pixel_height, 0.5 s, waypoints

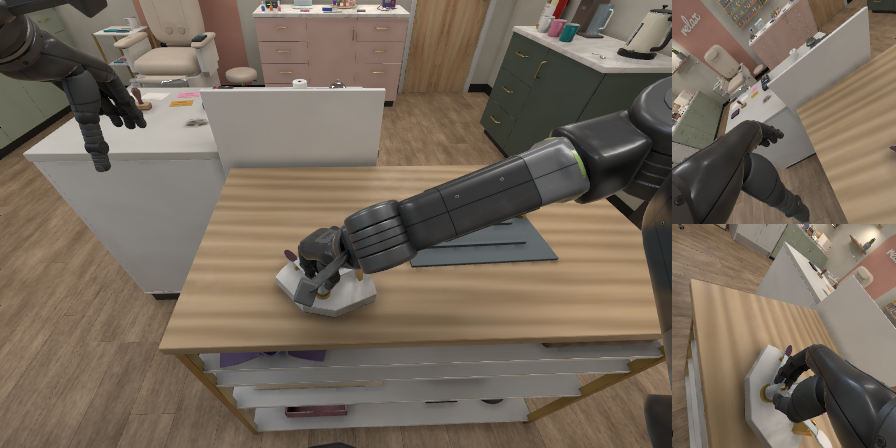R -22 439 301, 4 100 5, -69 -1 73, 11, tips 14 33 124, 24 58 125, 5 59 125, -10 43 56, -22 41 51. L -298 198 366, 0 100 0, 13 0 -99, 96, tips 15 12 123, 21 -106 124, 4 -106 125, -13 -107 122, -28 -104 102. Camera 517, 0 70 71, 100 -1 0

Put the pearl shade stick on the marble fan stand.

R321278078500500500502t500499500i500502500m500501500r500500500l500500500 L119138319500500500500
